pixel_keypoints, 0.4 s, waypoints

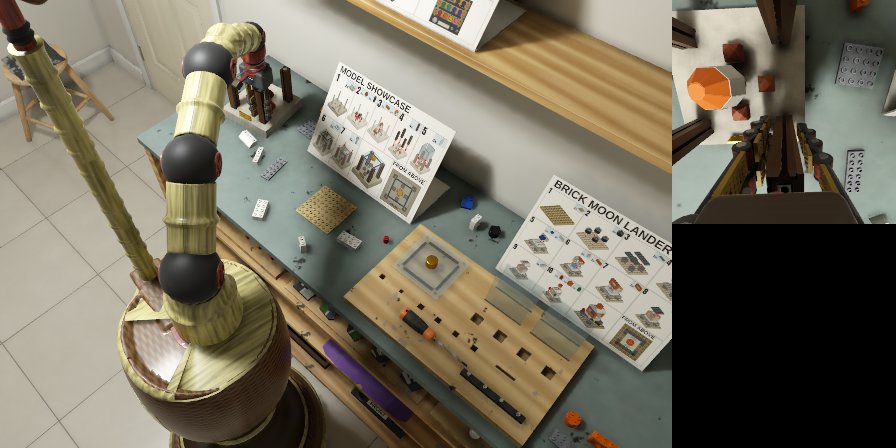R -235 -359 1769, 1 58 81, 82 46 -35, 35. Base. Camera 1298, -1 -59 -81

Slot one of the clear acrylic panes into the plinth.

R419270480 B500500500
